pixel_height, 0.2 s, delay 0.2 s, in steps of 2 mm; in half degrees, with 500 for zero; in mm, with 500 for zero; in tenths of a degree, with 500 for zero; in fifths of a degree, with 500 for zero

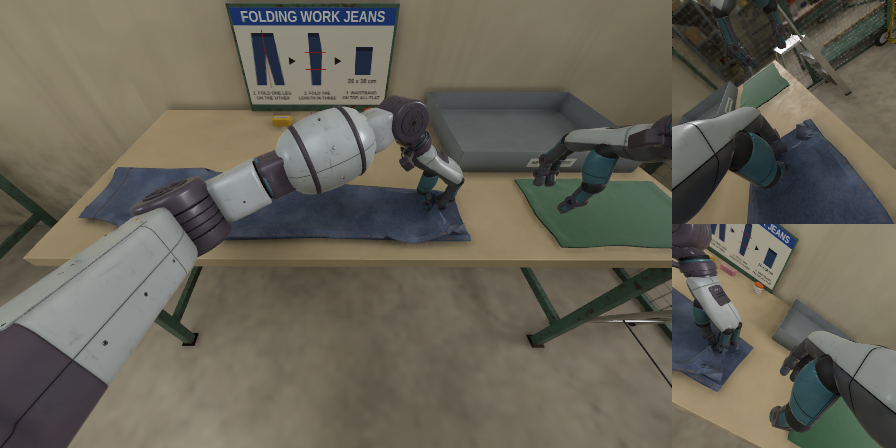R 441 341 389, 0 100 1, 1 -1 100, 56, tips 21 20 153, 30 96 155, 6 97 155. L 247 468 478, 0 100 0, -100 0 0, 0, tips 21 -56 150, 28 -74 156, 6 -69 153. Base. Head 0 49. Camera 1312, 0 75 66, 100 0 0

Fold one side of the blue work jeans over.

R555190486500500500501t500500500i500500500m500500500 L429207417500500500501t504476489i500525490m501508496 B500500500
